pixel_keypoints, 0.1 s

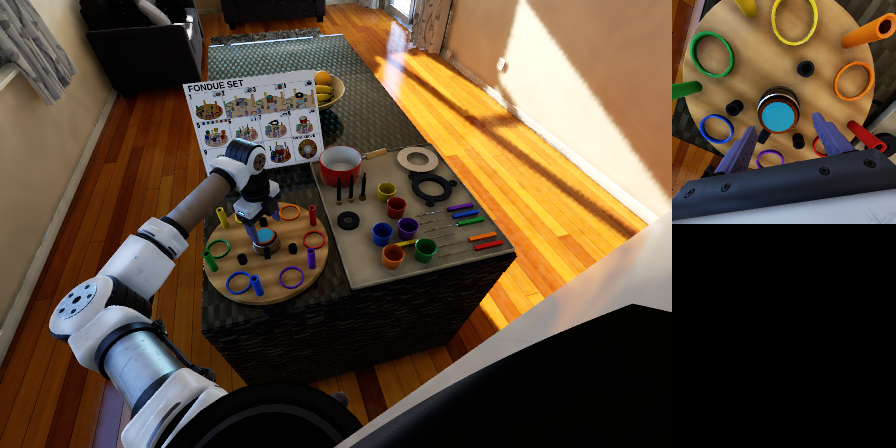R -184 8 797, 0 65 76, 50 -66 56, 77. Base. Camera 1434, 0 -65 -76

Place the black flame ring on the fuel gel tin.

R434435491429508489453469495 B500500500
